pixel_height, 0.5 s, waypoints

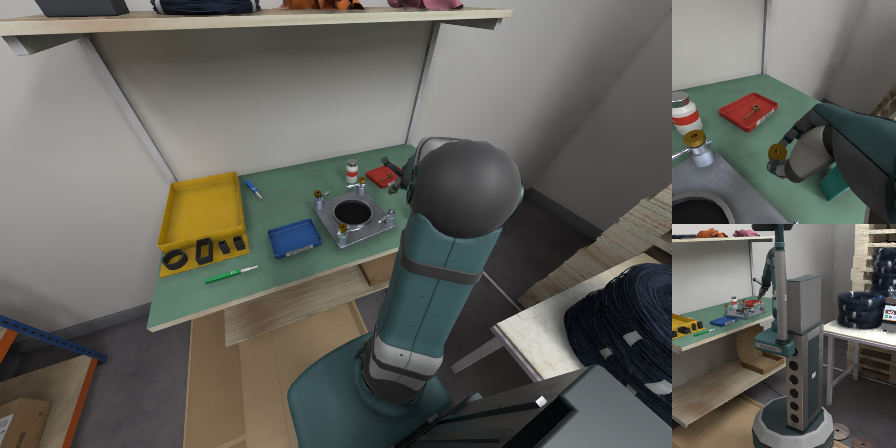R 210 488 646, -33 86 38, 75 -1 67, 12, tips 15 28 124, 15 64 125, 6 45 64. Base. Head -26 46. Camera 593, 0 72 70, 100 0 0

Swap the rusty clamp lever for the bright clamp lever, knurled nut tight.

R394201115499501500488t502513497i502488496m500500500 B500500500
